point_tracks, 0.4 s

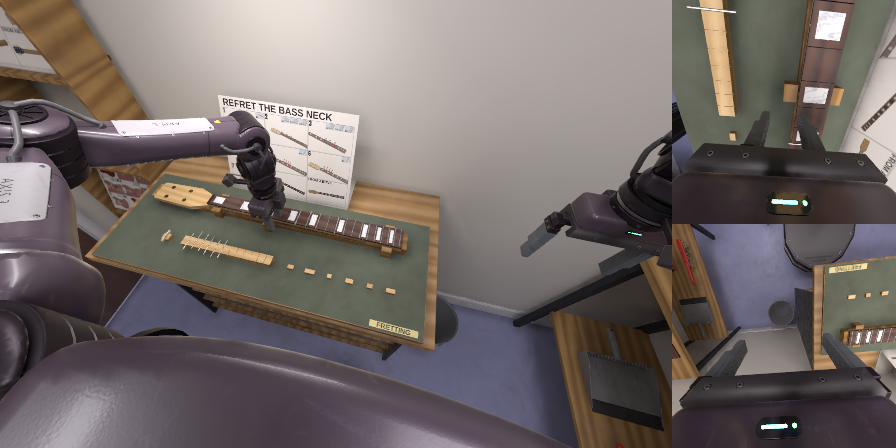R 379 55 421, 0 58 81, -96 -22 16, 110. L -177 -13 737, 0 57 82, 26 -79 55, 41. Base. Head 16 54. Camera 680, 0 -58 -82
0: (636.7, 211.1, 0.323)
1: (611.5, 266.0, 0.411)
2: (523.9, 247.0, 0.431)
10: (263.9, 190.3, 0.639)
11: (277.2, 210.5, 0.754)
12: (269.0, 227.1, 0.720)
base: (0.000, 0.000, 0.000)
head: (0.272, 0.950)

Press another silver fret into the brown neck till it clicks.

0: (636.7, 211.3, 0.323)
1: (611.4, 266.3, 0.410)
2: (523.7, 247.2, 0.431)
10: (225.3, 203.2, 0.619)
11: (247.5, 217.8, 0.743)
12: (232.4, 244.3, 0.692)
